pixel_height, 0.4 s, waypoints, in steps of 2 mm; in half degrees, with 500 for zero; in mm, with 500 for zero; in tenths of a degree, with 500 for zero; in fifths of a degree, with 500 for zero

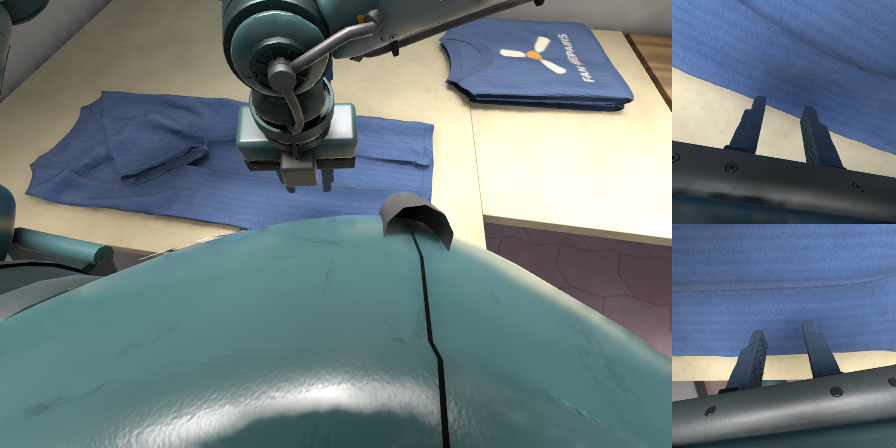R -37 295 221, 0 98 17, 100 0 3, 37. L -38 296 419, 0 100 -7, -100 0 -3, 36. Base. Head 12 62. Camera 1155, 0 88 47, 100 0 0

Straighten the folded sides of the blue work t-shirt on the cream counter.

R308181430 L312086429500500500500 B492441438 E500499
